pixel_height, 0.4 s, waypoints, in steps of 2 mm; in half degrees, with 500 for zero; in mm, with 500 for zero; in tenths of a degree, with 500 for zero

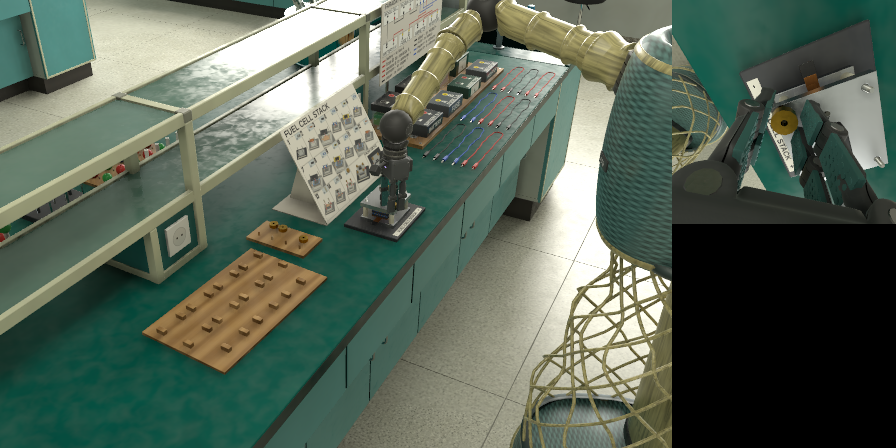R 153 1012 1716, 0 100 0, -39 0 92, 29. Base. Camera 1934, 0 53 85, 100 0 0

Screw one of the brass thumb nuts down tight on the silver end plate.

R391201462500484500488 B500500500
